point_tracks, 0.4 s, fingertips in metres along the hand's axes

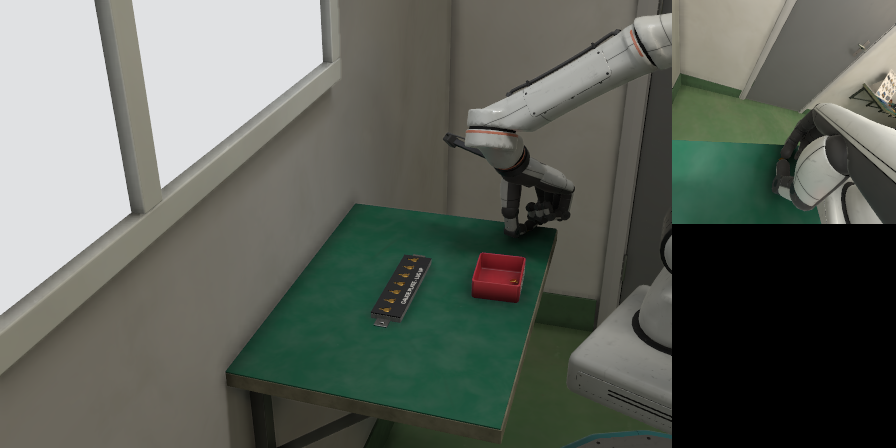R 370 19 1595, 5 88 46, 79 -32 52, 0, tips 24 54 155, 26 79 157, 9 62 105, -14 57 94, -31 55 84. Camera 767, -4 -89 -46
0: (529.2, 176.3, 1.539)
1: (522.0, 234.3, 1.590)
2: (528.9, 231.0, 1.600)
3 thumb: (0.024, 0.054, 0.155)
4 index: (0.026, 0.079, 0.157)
5 middle: (0.009, 0.062, 0.105)
6 ring: (-0.014, 0.057, 0.094)
7 little: (-0.031, 0.055, 0.084)

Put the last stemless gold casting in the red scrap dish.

0: (529.0, 172.5, 1.536)
1: (521.9, 230.8, 1.586)
2: (528.8, 227.5, 1.596)
3 thumb: (0.025, 0.058, 0.152)
4 index: (0.027, 0.076, 0.155)
5 middle: (0.009, 0.062, 0.097)
6 ring: (-0.014, 0.057, 0.087)
7 little: (-0.029, 0.057, 0.078)
